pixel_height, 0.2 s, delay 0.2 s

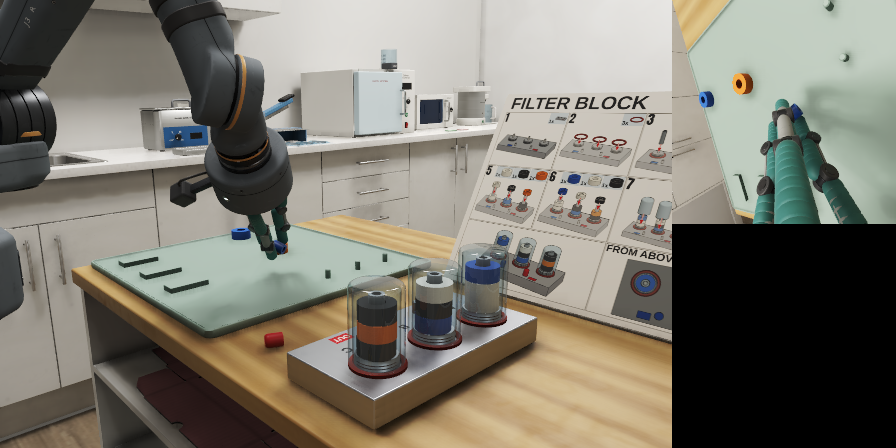R -100 207 805, 5 73 69, 86 32 -40, 19. Base. Camera 267, 0 22 98, 100 2 0

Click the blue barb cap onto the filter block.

R281236060529541548498
